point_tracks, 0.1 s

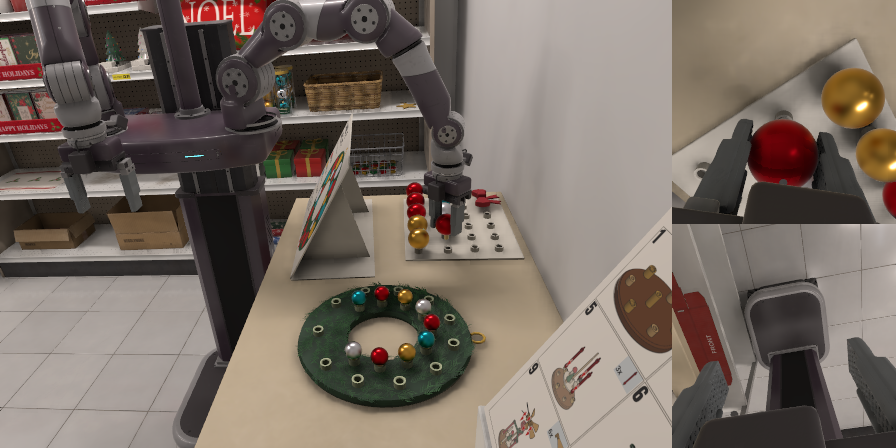R -427 -38 918, 8 88 46, -99 3 11, 94. L 249 3 1107, 8 88 46, -64 -31 71, 48. Base. Camera 616, -8 -88 -46
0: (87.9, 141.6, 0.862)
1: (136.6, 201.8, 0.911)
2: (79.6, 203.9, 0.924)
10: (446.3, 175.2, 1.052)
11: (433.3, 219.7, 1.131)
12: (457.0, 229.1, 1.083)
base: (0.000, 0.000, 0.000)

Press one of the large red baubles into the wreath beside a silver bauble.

0: (87.7, 141.6, 0.862)
1: (136.5, 201.8, 0.911)
2: (79.6, 203.9, 0.924)
10: (437.5, 169.5, 1.011)
11: (426.1, 216.9, 1.086)
12: (447.1, 224.9, 1.046)
